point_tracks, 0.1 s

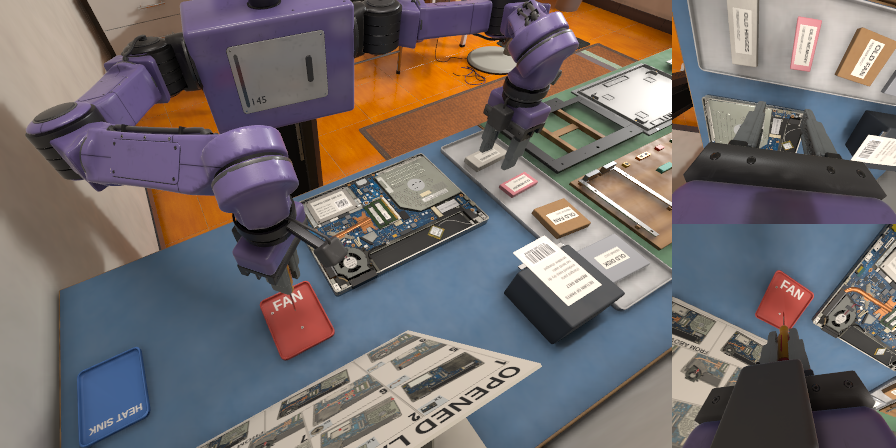R -73 78 501, 5 62 78, 36 -74 57, 16. L 323 -140 692, 4 62 78, 46 68 -57, 50. Base. Camera 1390, -4 -62 -78
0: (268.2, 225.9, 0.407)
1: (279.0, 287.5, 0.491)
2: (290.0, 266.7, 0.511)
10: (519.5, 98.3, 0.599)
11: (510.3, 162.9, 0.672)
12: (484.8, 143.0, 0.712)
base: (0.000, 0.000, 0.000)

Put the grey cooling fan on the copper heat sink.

0: (277.0, 244.9, 0.414)
1: (288.5, 297.7, 0.502)
2: (294.5, 285.8, 0.514)
10: (519.5, 98.4, 0.599)
11: (510.3, 163.0, 0.672)
12: (484.8, 143.0, 0.712)
